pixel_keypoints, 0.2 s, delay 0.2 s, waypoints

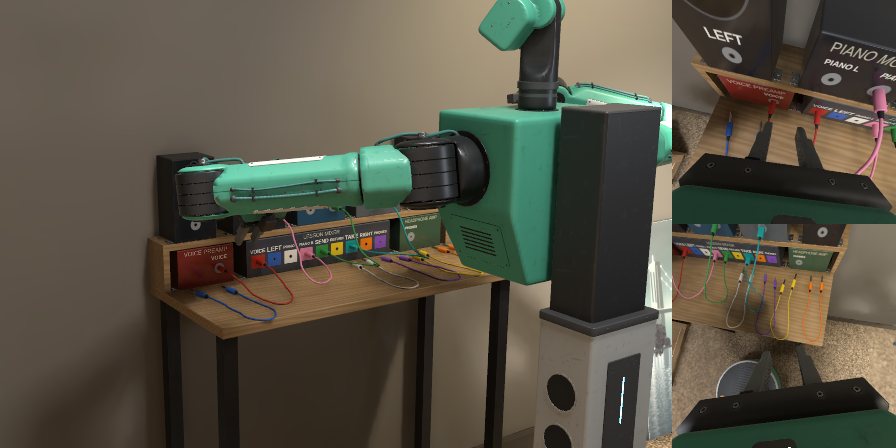R 432 -139 2189, -38 80 46, 59 -18 79, 37. L -211 33 2111, -40 63 66, 79 -12 60, 34. Base. Camera 632, 1 -97 -22

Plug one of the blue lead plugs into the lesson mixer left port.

R697353500668417500678413500 L409502484400548484381553483 B500500500
